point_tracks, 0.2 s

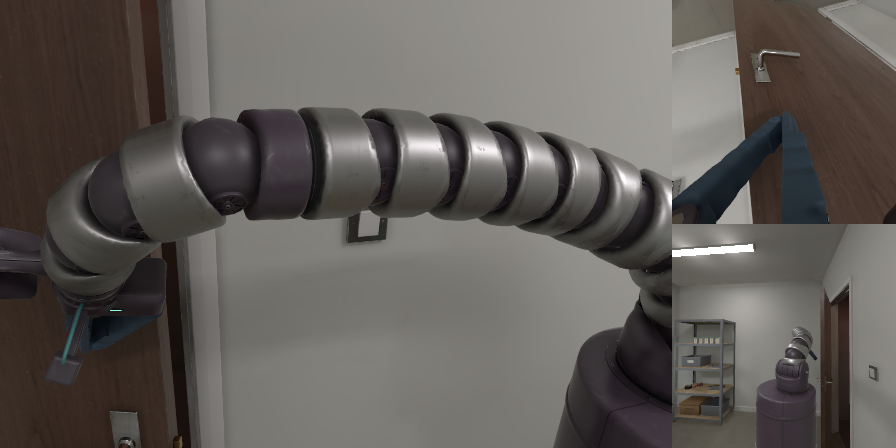R -306 141 673, -36 49 79, -92 -7 -37, 0. Camera 1657, 5 -92 -39
0: (90.4, 299.1, 0.578)
1: (99.2, 335.6, 0.677)
2: (81.7, 335.6, 0.669)

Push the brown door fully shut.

0: (92.0, 298.8, 0.579)
1: (98.9, 334.1, 0.678)
2: (81.3, 334.0, 0.670)
